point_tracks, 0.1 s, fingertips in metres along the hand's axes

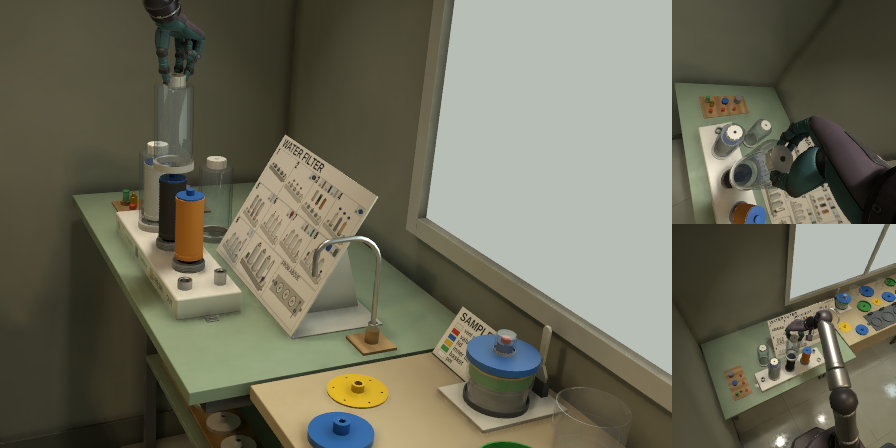R -318 -292 1657, -9 93 35, 39 -29 87, 33, tips 15 23 124, 24 71 125, 5 72 125, -10 43 56, -22 42 51. Base. Camera 744, 8 -93 -35
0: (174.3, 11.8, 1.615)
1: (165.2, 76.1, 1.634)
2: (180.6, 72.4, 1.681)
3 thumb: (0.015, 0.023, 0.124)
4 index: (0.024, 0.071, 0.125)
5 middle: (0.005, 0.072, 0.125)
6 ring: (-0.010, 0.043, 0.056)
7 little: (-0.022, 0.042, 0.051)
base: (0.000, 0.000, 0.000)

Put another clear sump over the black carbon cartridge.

0: (174.5, 15.4, 1.617)
1: (167.5, 79.1, 1.643)
2: (178.7, 76.3, 1.677)
3 thumb: (0.017, 0.046, 0.118)
4 index: (0.022, 0.059, 0.122)
5 middle: (0.006, 0.059, 0.121)
6 ring: (-0.010, 0.044, 0.055)
7 little: (-0.021, 0.041, 0.051)
